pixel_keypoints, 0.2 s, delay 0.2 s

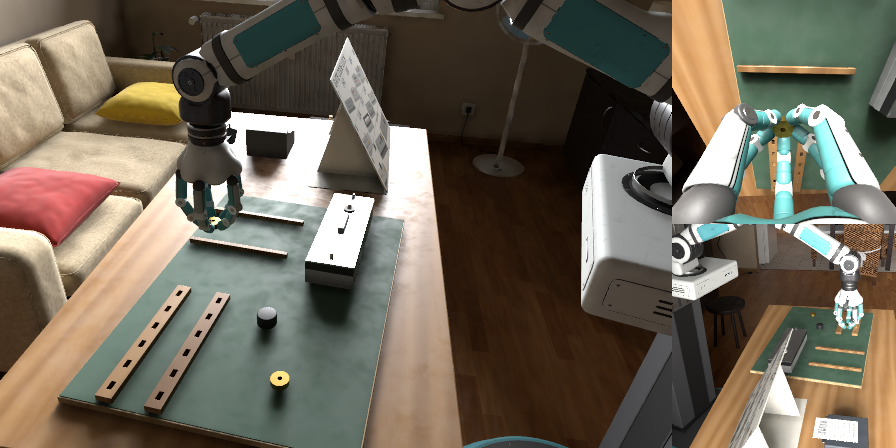R -213 -8 903, -6 85 53, 43 50 -75, 20, tips 0 -19 146, 18 -6 146, 10 13 146, -11 15 146, -18 -6 146. Base. Camera 591, 5 -85 -53

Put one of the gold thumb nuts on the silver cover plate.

R429380562427464551433474566t500511495i485505492m491487491r510488492l514504492 B500500500
